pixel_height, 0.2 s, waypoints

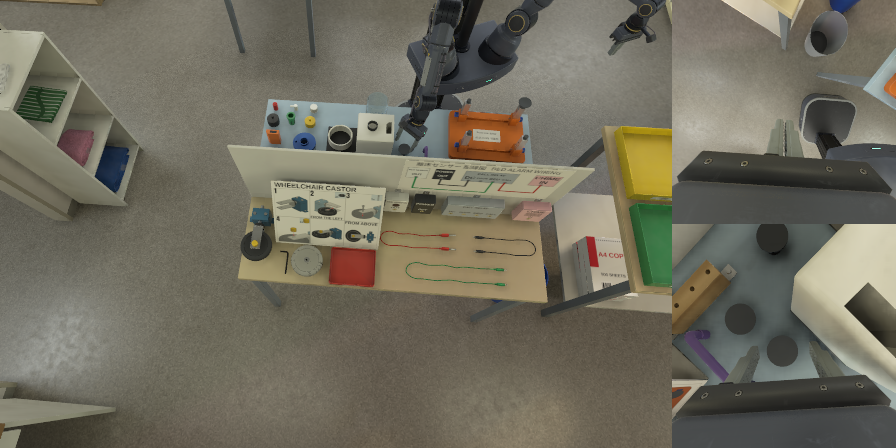R 282 1504 951, -24 94 -25, -71 1 70, 72. L 1137 1313 1268, 0 100 0, -95 0 -32, 2. Base. Camera 1570, -1 93 36, 100 1 0

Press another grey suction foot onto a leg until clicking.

R404145049 L612051257500500500504 B500500500
